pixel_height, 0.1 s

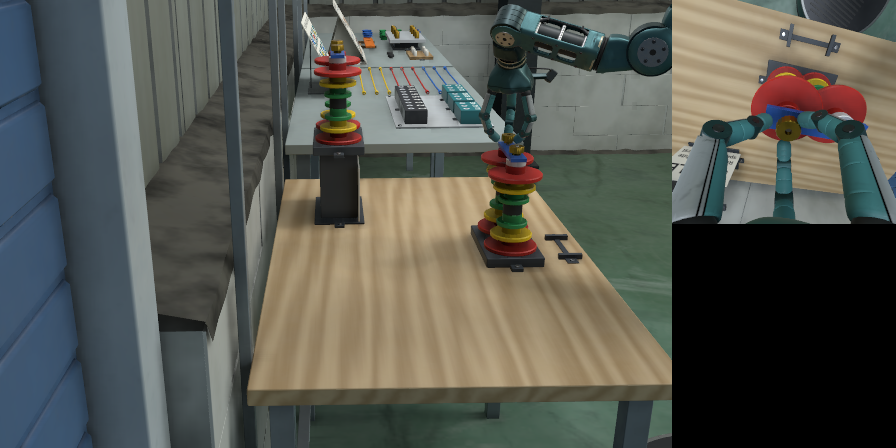R 359 403 1636, 0 100 0, -31 0 -95, 34, tips 0 -24 152, 24 14 153, -21 12 152. Base. Camera 650, 0 35 94, 100 1 0

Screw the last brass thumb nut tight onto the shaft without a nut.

R505133248500500500516t500492500i508505499m493504500 B500500500
